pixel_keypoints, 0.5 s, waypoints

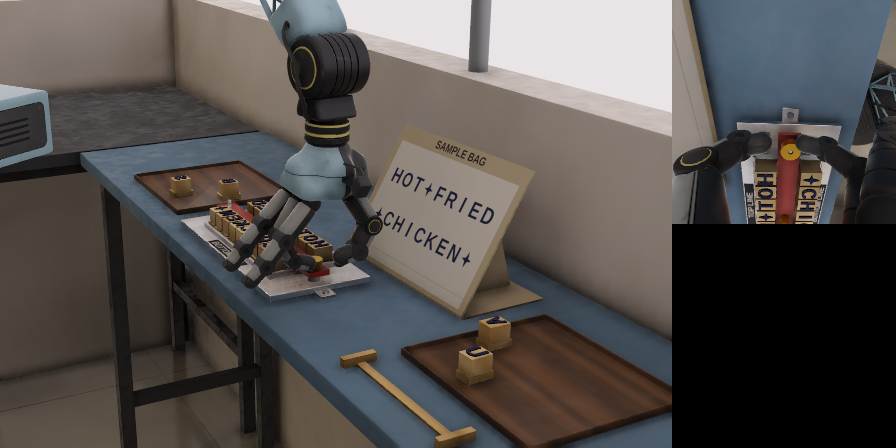R -16 57 1367, -2 95 32, -89 13 -44, 28, tips 0 -27 158, 30 122 159, 0 24 160, -30 125 157. Camera 535, 0 -95 -33

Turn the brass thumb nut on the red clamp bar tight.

R480428520492546518465553520t500500500i500503497m500498499r500499501
